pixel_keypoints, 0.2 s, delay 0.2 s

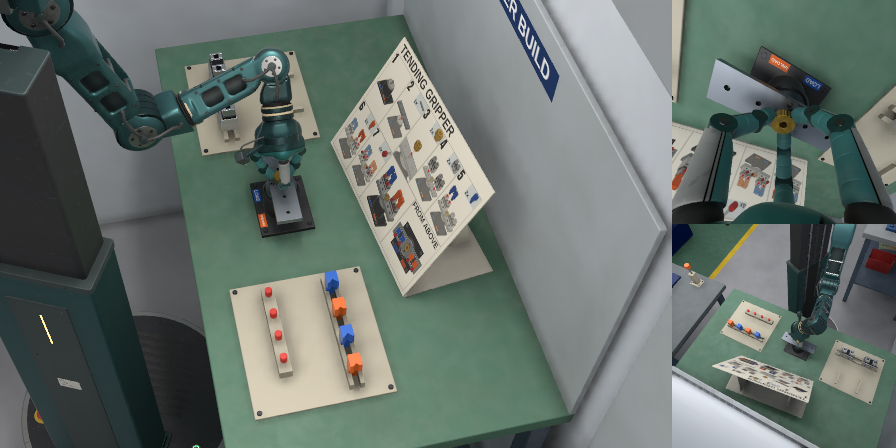R -109 -95 1894, -2 61 79, -21 -78 59, 21, tips 0 -20 152, 16 9 151, -16 9 152. Base. Camera 1548, 2 -60 -80

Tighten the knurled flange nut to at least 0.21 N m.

R443366499445438500443417498t500499500i500500500m500500500 B500500500
